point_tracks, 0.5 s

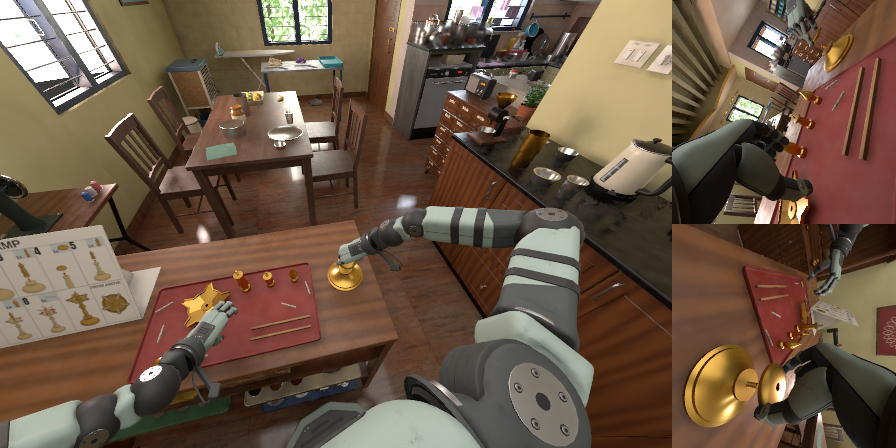R 35 117 714, -12 34 93, -95 24 -21, 35, tips 13 5 105, 12 67 105, 5 38 52, -9 36 47. L -281 259 579, -10 34 93, -32 88 -36, 52, tips 13 -7 105, 18 -72 105, 3 -72 105, -10 -72 102. Base. Head -27 46. Camera 1547, 0 -70 -72
0: (353.2, 251.4, 0.602)
1: (353.9, 257.4, 0.719)
2: (337.7, 262.0, 0.708)
3: (0.013, 0.005, 0.105)
4: (0.012, 0.067, 0.105)
5: (0.005, 0.038, 0.052)
6: (-0.009, 0.036, 0.047)
10: (206.0, 327.6, 0.467)
11: (219.2, 338.0, 0.566)
12: (232.9, 309.0, 0.592)
13: (0.013, -0.007, 0.105)
14: (0.018, -0.072, 0.105)
15: (0.003, -0.072, 0.105)
16: (-0.010, -0.072, 0.102)
base: (0.000, 0.000, 0.000)
head: (-0.479, 0.799)

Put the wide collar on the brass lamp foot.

0: (352.8, 252.3, 0.605)
1: (351.4, 258.7, 0.721)
2: (339.7, 262.0, 0.713)
3: (0.013, 0.017, 0.104)
4: (0.013, 0.056, 0.104)
10: (205.6, 327.6, 0.467)
11: (219.0, 338.1, 0.566)
12: (232.7, 309.0, 0.592)
16: (-0.010, -0.073, 0.102)
